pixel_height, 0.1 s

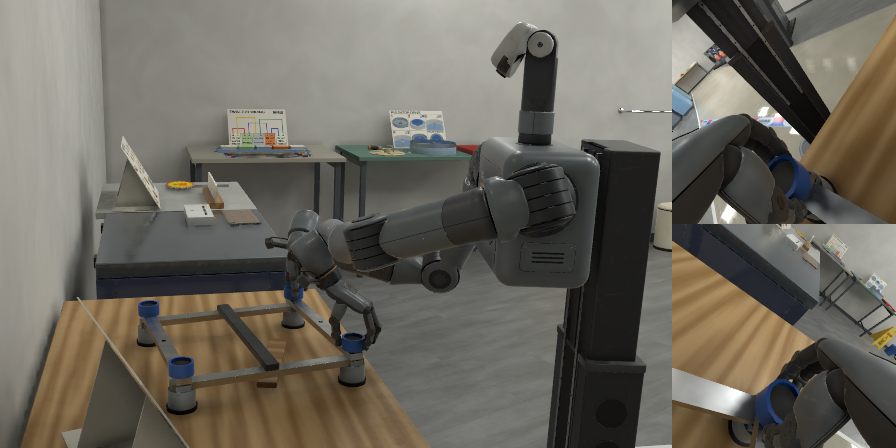R -94 613 1923, 0 100 -1, -12 1 99, 45, tips 17 16 123, 26 78 125, 6 77 124, -15 72 121. L 54 616 1574, 0 100 1, -99 0 17, 44, tips 17 -16 124, 26 -77 125, 6 -77 125, -15 -71 121. Base. Camera 712, 1 22 98, 100 -3 0

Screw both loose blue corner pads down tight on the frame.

R293290096501530499498m500501501r500500500 L352341095499528500498r500500500 B500500500
